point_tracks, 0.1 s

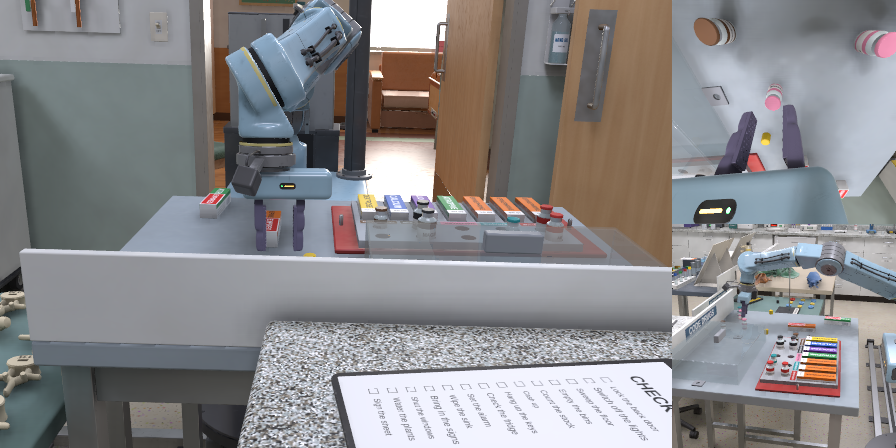R -85 19 785, -2 98 19, -100 0 -10, 32. Base. Camera 1189, 3 -95 -30
0: (265.4, 140.0, 0.761)
1: (287.2, 238.9, 0.787)
2: (244.1, 239.0, 0.782)
base: (0.000, 0.000, 0.000)

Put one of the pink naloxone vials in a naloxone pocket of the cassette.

0: (265.9, 143.3, 0.762)
1: (287.5, 242.0, 0.788)
2: (244.5, 242.1, 0.783)
